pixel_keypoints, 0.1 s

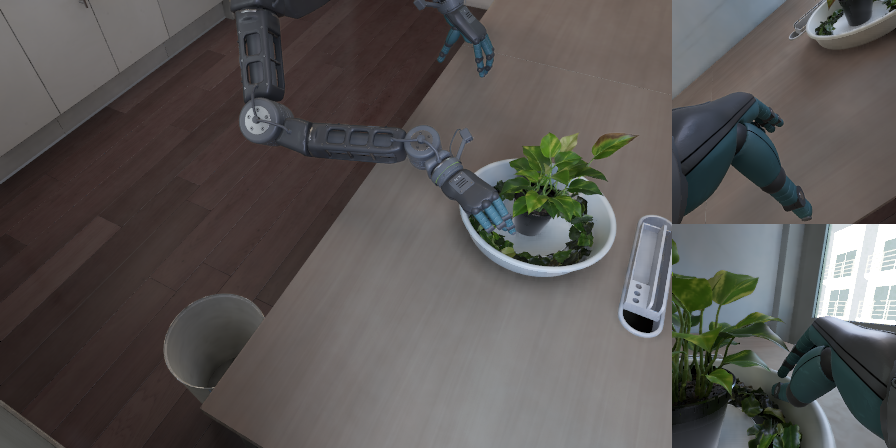R 322 5 923, 65 72 24, 9 25 -96, 2, tips 15 34 124, 16 60 126, 6 44 74, -10 40 66. L 319 -404 1241, 3 65 76, -82 -42 39, 96, tips 15 12 123, 21 -106 124, 4 -106 125, -13 -107 122. Base. Camera 1558, -4 -64 -77

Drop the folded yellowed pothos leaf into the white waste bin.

R633437509667506504671510510t500500501i500500500m500500500r500500500 L632193500 B500500500
